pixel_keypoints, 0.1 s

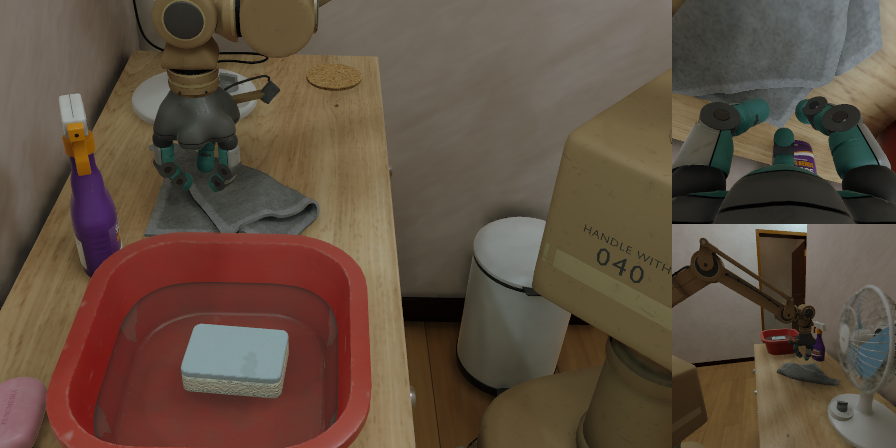R -173 -68 984, -3 80 60, -2 60 -80, 28, tips 0 -27 120, 21 12 120, -20 12 119. Camera 624, 3 -80 -60

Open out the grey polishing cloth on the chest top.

R364293500374402502368437497t500499500i504502500m497503500
